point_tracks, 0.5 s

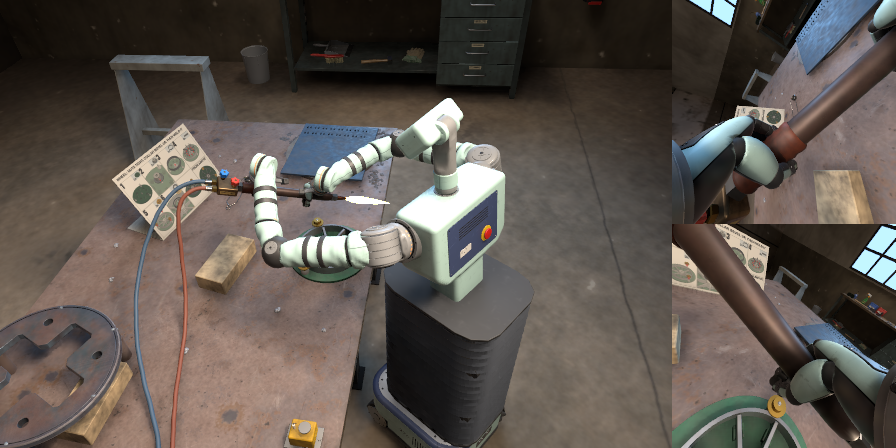R -108 -71 1849, -22 77 59, -27 -63 72, 0, tips 13 38 102, 19 40 104, 4 35 100. L -275 -99 1760, -21 78 59, 28 63 -73, 4, tips 13 -33 101, 20 -53 104, 5 -45 102. Base. Camera 1361, -7 -74 -67
0: (311.7, 175.7, 1.778)
1: (305.8, 204.9, 1.842)
2: (304.6, 201.6, 1.856)
3: (0.013, 0.038, 0.102)
4: (0.019, 0.040, 0.104)
5: (0.004, 0.035, 0.100)
10: (259.2, 164.7, 1.689)
11: (255.4, 196.3, 1.751)
12: (254.2, 192.2, 1.769)
13: (0.013, -0.033, 0.101)
14: (0.020, -0.053, 0.104)
15: (0.005, -0.045, 0.102)
base: (0.000, 0.000, 0.000)

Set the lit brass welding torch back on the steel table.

0: (312.0, 175.6, 1.776)
1: (306.0, 204.8, 1.840)
2: (304.7, 201.5, 1.855)
3: (0.010, 0.055, 0.094)
4: (0.014, 0.024, 0.095)
5: (0.004, 0.030, 0.097)
10: (259.4, 163.5, 1.685)
11: (255.4, 194.9, 1.749)
12: (254.5, 191.5, 1.763)
13: (0.014, -0.051, 0.093)
14: (0.018, -0.037, 0.098)
15: (0.005, -0.042, 0.100)
base: (0.077, -0.092, -0.042)
